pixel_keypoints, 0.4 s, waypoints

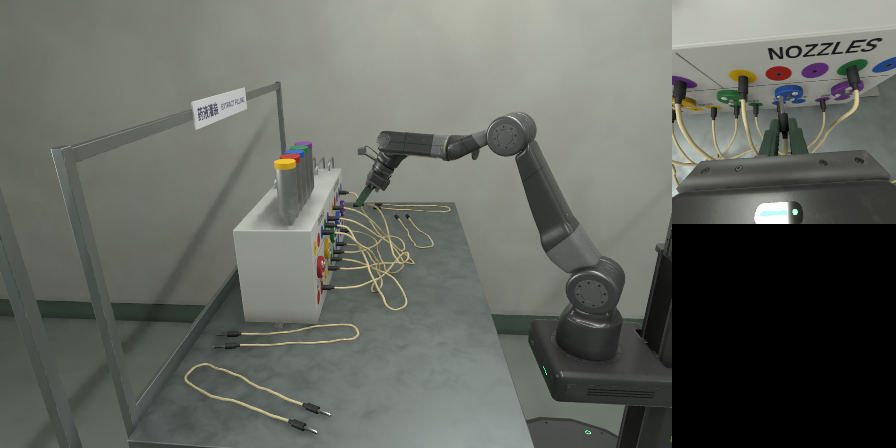R 79 -74 1532, -52 77 37, 12 -36 92, 13. Base. Camera 686, -5 -93 -36

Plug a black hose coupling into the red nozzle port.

R539421501518467505519464497 B500500500
